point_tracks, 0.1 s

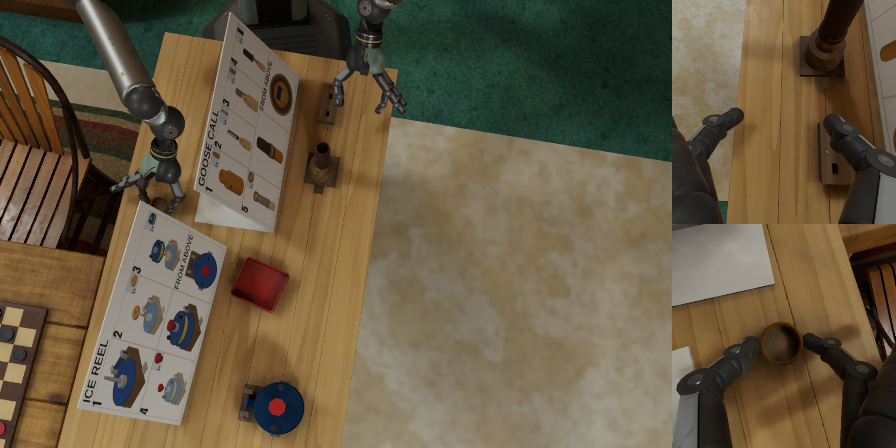R -429 -52 1697, -25 73 64, -93 -36 4, 38, tips 0 -31 146, 23 103 129, 0 24 147, -23 99 132. L 57 -287 1684, -12 84 53, -98 -18 7, 75, tips 0 47 145, 23 -102 129, 0 -46 147, -23 -102 129. Base. Camera 1650, 3 -27 -96
0: (161.3, 162.5, 1.620)
1: (167.7, 205.7, 1.696)
2: (145.5, 197.2, 1.698)
3: (0.000, -0.031, 0.146)
4: (0.023, 0.103, 0.129)
5: (0.000, 0.024, 0.147)
6: (-0.023, 0.099, 0.132)
10: (365.9, 54.3, 1.620)
11: (339.4, 99.5, 1.687)
12: (378.4, 106.3, 1.680)
13: (0.000, 0.047, 0.145)
14: (0.023, -0.102, 0.129)
15: (0.000, -0.046, 0.147)
16: (-0.023, -0.102, 0.129)
base: (0.000, 0.000, 0.000)

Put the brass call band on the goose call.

0: (161.1, 162.8, 1.622)
1: (164.0, 204.6, 1.698)
2: (148.3, 198.5, 1.699)
3: (0.000, -0.018, 0.142)
4: (0.023, 0.098, 0.133)
5: (0.000, 0.005, 0.140)
6: (-0.023, 0.098, 0.133)
10: (365.8, 54.5, 1.620)
11: (339.2, 99.7, 1.687)
12: (378.2, 106.5, 1.680)
14: (0.023, -0.102, 0.130)
16: (-0.023, -0.102, 0.130)
